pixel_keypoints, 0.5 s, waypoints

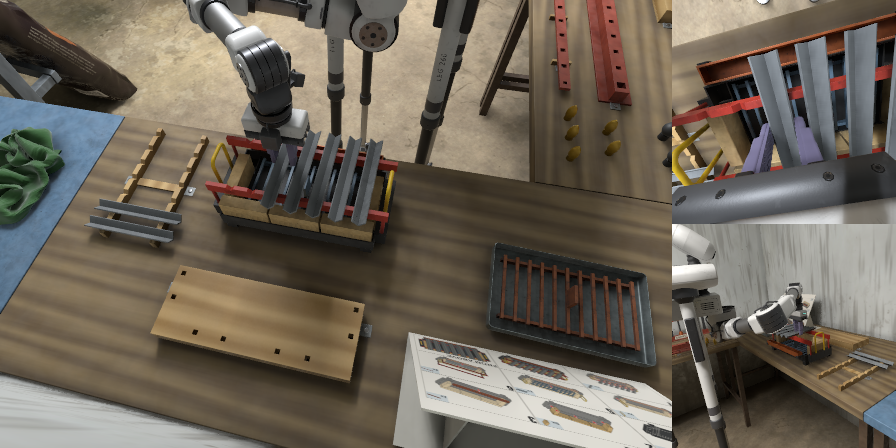R -105 -135 796, 3 47 88, 97 18 -13, 27. Base. Camera 770, -3 -48 -88

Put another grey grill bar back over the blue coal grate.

R438338506433398506463405504 B500500500
